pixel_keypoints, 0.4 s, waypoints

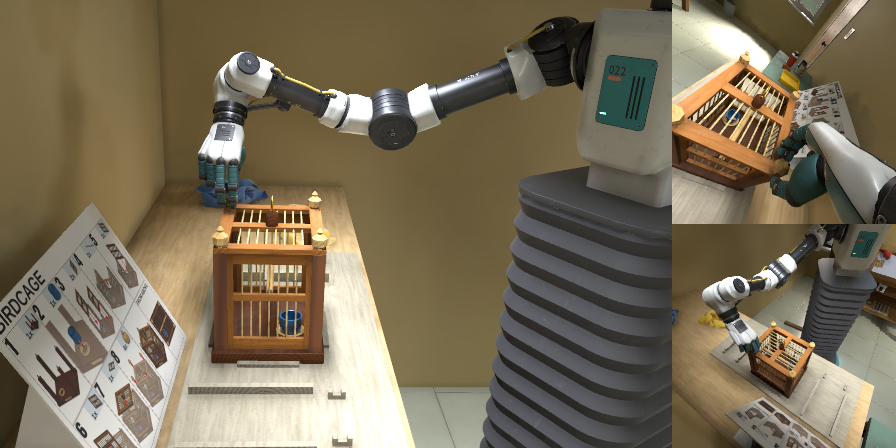R -200 -50 1205, -5 94 35, -6 34 -94, 29, tips 15 25 124, 24 69 125, 6 69 125, -10 40 66, -21 39 59. Base. Camera 621, 5 -94 -34

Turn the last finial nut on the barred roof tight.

R394365500397453498393464503t500500500m500499500r500500500l500500500 B500500500
